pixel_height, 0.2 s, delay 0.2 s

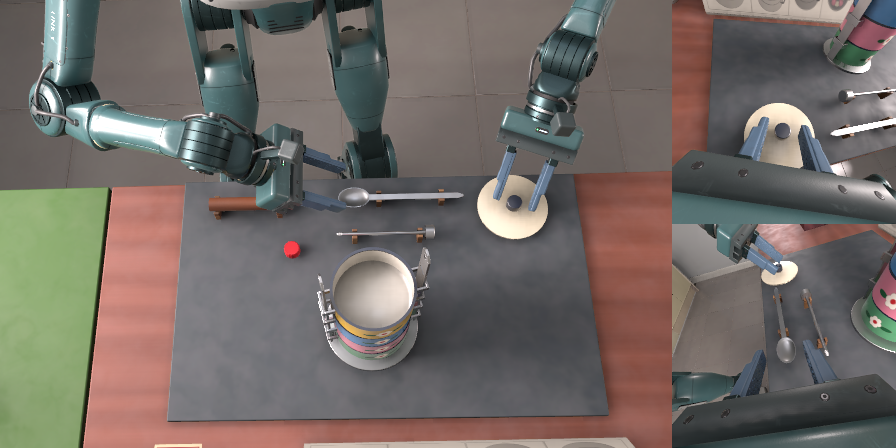R -32 937 440, 77 63 1, 1 1 -100, 52. L 232 963 431, -27 67 -69, -93 0 36, 42. Base. Camera 1004, -3 93 38, 100 3 0

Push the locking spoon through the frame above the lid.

R335185067 L514198038500500500500 B500500500
